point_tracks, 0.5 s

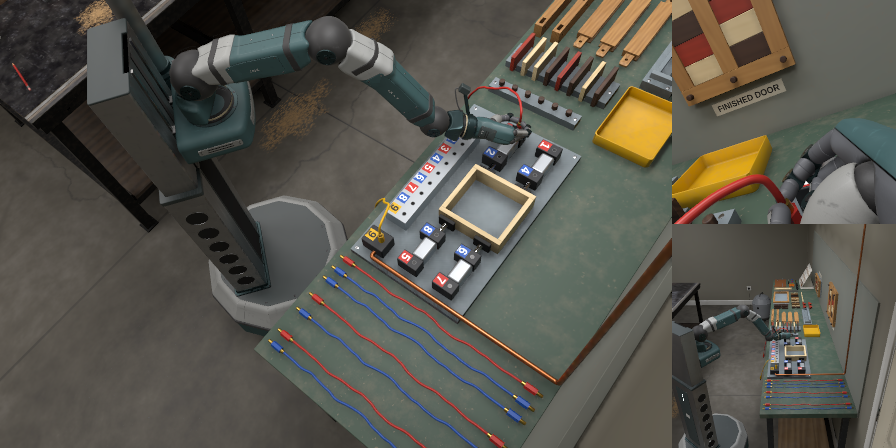R 476 -256 1424, 81 -31 50, 57 64 -52, 0, tips 19 36 105, 20 53 107, 6 44 69. Base. Camera 2100, -16 -47 -87
0: (491.0, 133.0, 1.364)
1: (519.7, 120.0, 1.429)
2: (525.6, 124.3, 1.419)
3: (0.019, 0.036, 0.105)
4: (0.020, 0.053, 0.107)
5: (0.006, 0.044, 0.069)
base: (0.000, 0.000, 0.000)

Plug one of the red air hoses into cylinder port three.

0: (490.3, 136.1, 1.376)
1: (518.6, 123.3, 1.442)
2: (524.4, 127.7, 1.432)
3: (0.020, 0.053, 0.097)
4: (0.022, 0.038, 0.097)
5: (0.006, 0.044, 0.063)
